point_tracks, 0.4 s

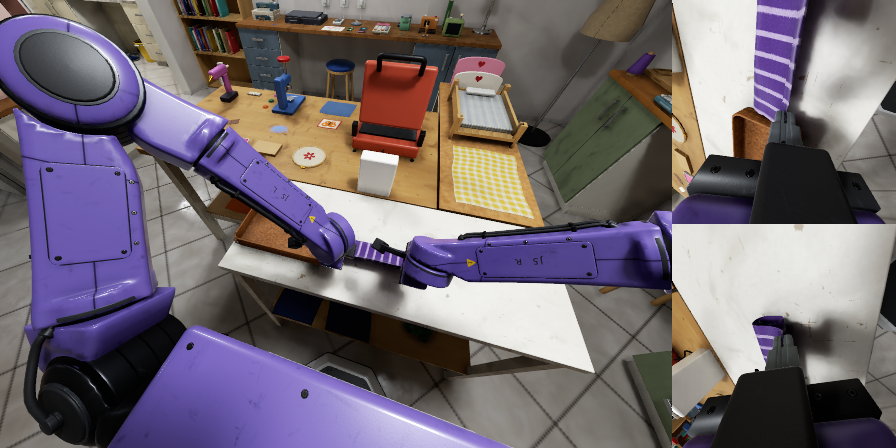R 184 112 577, 11 25 96, -26 94 -21, 2. L 9 76 606, 10 25 96, -25 94 -21, 2. Base. Camera 596, 0 -60 -80
0: (417.6, 263.1, 0.462)
1: (407.1, 262.4, 0.579)
2: (405.5, 270.7, 0.575)
10: (333.5, 244.4, 0.490)
11: (337.4, 255.1, 0.603)
12: (339.5, 247.3, 0.608)
base: (0.000, 0.000, 0.000)

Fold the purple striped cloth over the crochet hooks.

0: (409.9, 280.3, 0.492)
1: (403.3, 268.7, 0.611)
2: (401.5, 276.1, 0.610)
10: (331.7, 261.2, 0.523)
11: (337.8, 260.9, 0.641)
12: (339.5, 253.8, 0.642)
